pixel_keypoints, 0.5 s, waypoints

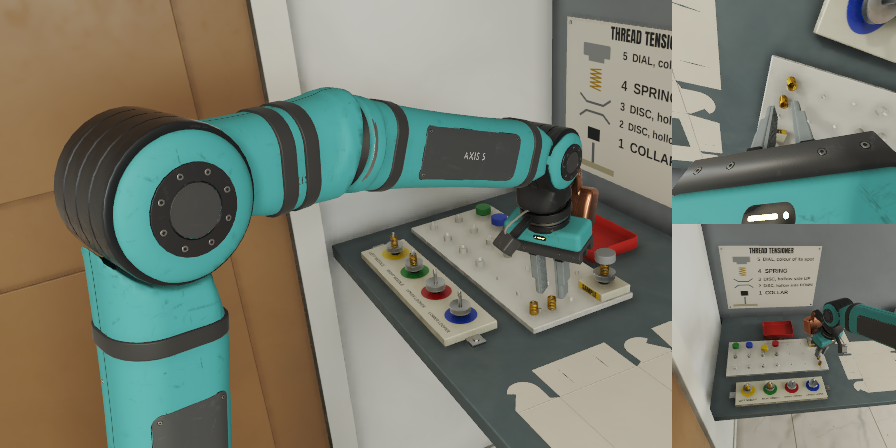R 322 93 979, 24 82 53, -76 -19 63, 21. Camera 600, -14 -89 -43

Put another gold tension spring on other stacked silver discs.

R708511510
